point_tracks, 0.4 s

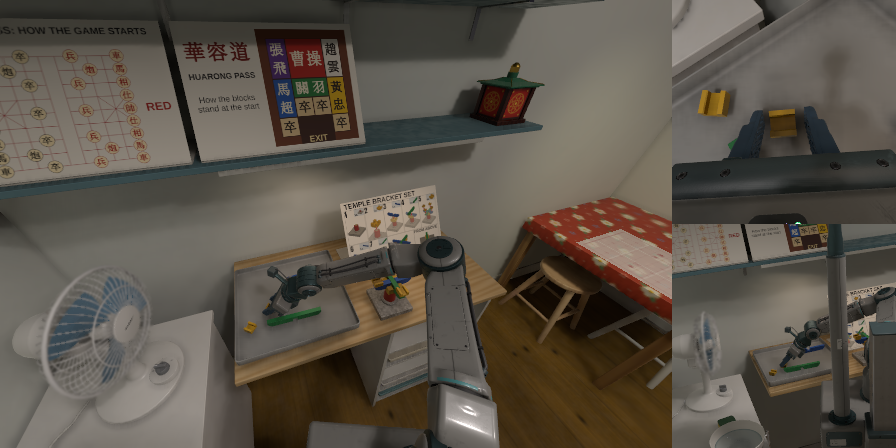R -220 272 822, -65 50 57, 24 -58 78, 42. Base. Camera 745, 0 -80 -60
0: (288.6, 292.0, 0.753)
1: (265.0, 312.3, 0.797)
2: (273.3, 296.8, 0.846)
base: (0.000, 0.000, 0.000)

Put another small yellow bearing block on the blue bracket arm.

0: (288.7, 293.9, 0.758)
1: (265.2, 313.9, 0.802)
2: (273.4, 298.3, 0.851)
